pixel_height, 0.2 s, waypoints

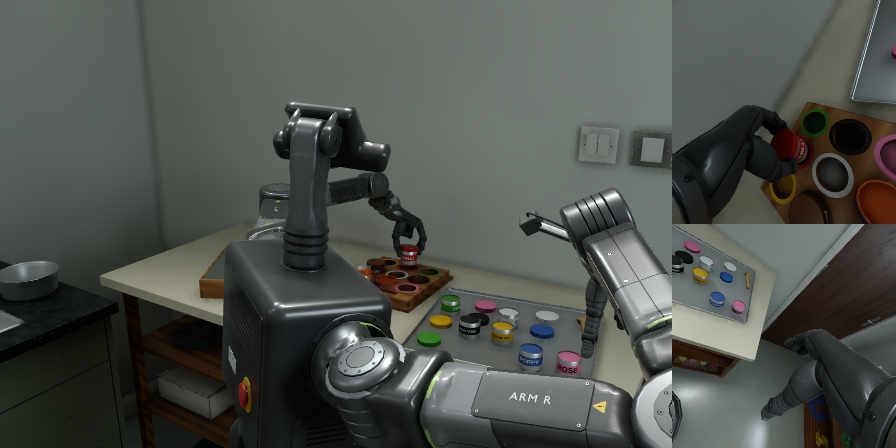R 382 415 784, 0 100 0, 75 0 66, 96, tips 15 -12 123, 21 106 124, 4 106 125, -13 107 122, -28 104 102. L 192 571 1589, 1 100 0, -93 1 -38, 38, tips 15 -21 124, 24 -74 125, 6 -73 125, -10 -43 56, -22 -42 51. Base. Camera 646, 0 29 96, 100 1 0

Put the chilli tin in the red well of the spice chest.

R607335231500500500500 L407254064500500500485t502476494i498513497m500511496r500500500l501501501 B500500500
